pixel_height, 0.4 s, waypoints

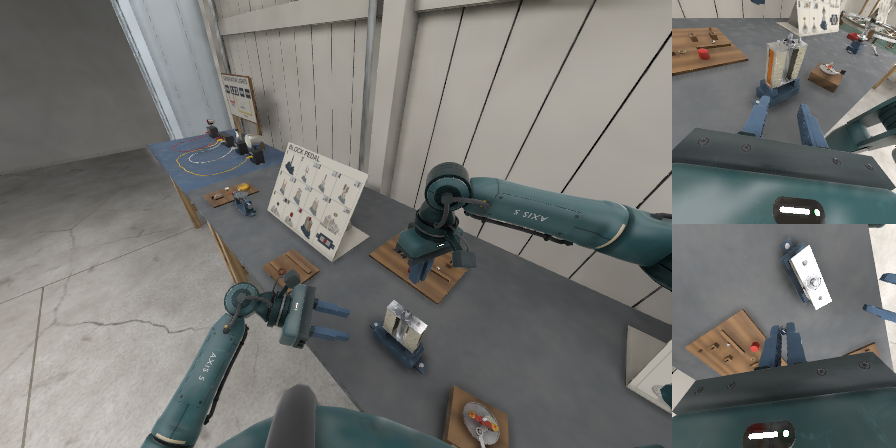R 172 372 311, 0 100 0, -92 0 -40, 9. L 15 453 249, 94 34 -4, -5 2 -100, 40. Base. Camera 546, 0 60 80, 100 0 0

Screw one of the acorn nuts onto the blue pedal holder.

R409282175500465500491 L342323094500499500500 B500500500
